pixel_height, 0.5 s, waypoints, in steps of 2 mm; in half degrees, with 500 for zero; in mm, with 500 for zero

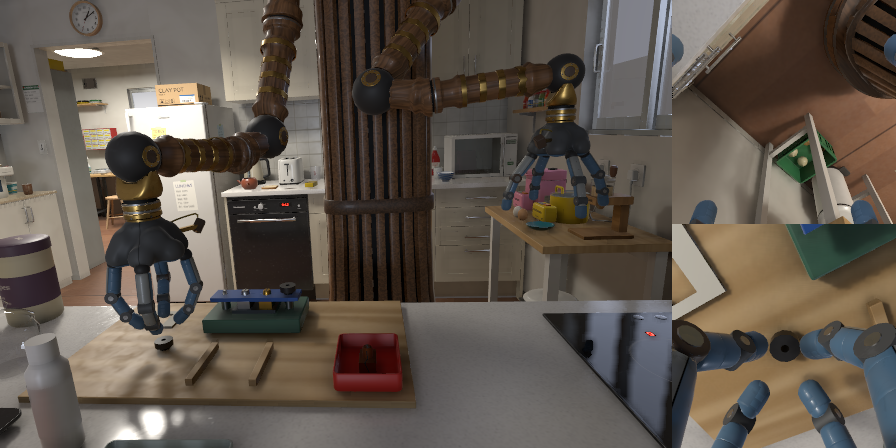R -331 307 670, 0 100 0, 21 0 -98, 44, tips 0 -32 178, 31 0 179, 0 32 179, -32 0 178. L 501 187 936, 0 100 0, -100 0 3, 195, tips 0 110 179, 110 0 179, 0 -110 179, -110 0 179. Camera 1231, -1 22 97, 100 5 0

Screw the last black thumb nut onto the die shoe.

R161330449500500500501i500500500m500500500r500500500 L554200522500500500500
